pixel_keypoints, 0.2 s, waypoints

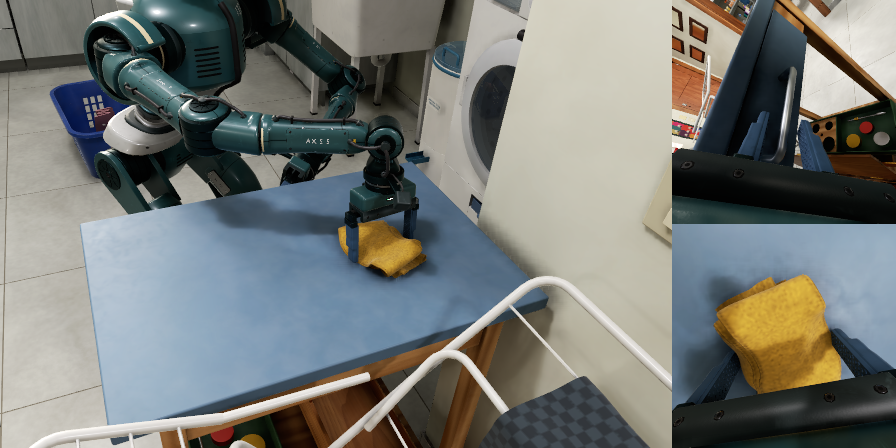R 83 39 1056, 1 87 49, -87 25 -43, 110. L -141 -31 1279, -45 72 -53, -21 49 85, 36. Base. Camera 1494, 5 -80 -60

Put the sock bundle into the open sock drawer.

R545451506570525505516552509 L463423501437481489437475512 B500500500
